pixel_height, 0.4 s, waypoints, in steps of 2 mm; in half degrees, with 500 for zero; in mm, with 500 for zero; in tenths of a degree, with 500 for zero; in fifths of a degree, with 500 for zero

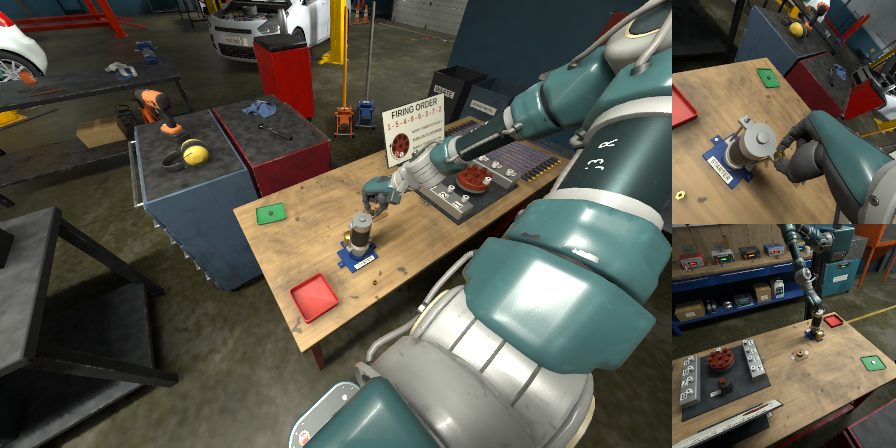R 109 494 463, 0 100 0, -77 0 63, 1, tips 13 34 124, 18 56 126, 6 45 63, -10 43 56, -22 42 51. Base. Head -38 50. Camera 1553, 0 77 64, 100 0 0

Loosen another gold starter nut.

R371209530499395500499t506517494i501485494m500500500r500500500l501499500 B500501500 E501500
